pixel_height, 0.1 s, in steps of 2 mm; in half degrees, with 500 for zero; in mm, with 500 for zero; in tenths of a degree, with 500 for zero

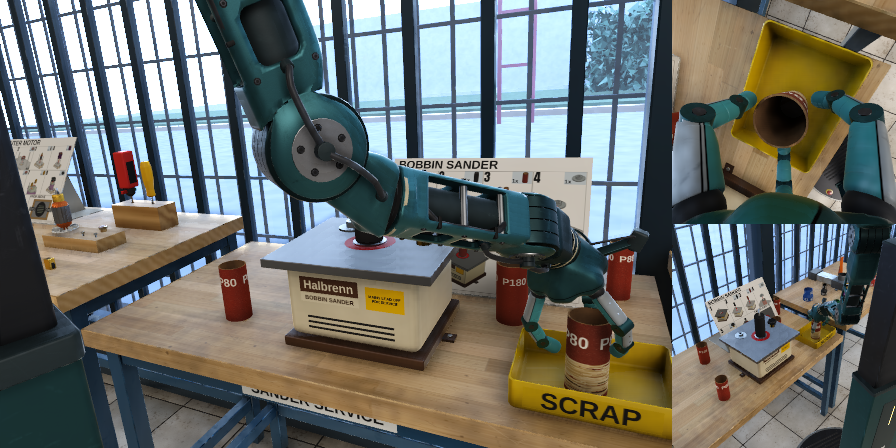R 317 356 616, 37 92 16, -52 34 -78, 73, tips 0 -45 152, 39 22 152, -39 22 152. Base. Camera 1168, -2 27 96, 100 8 0

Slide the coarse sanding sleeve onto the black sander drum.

R586323412500500500504t500497500i503501500m498501500 B500500500
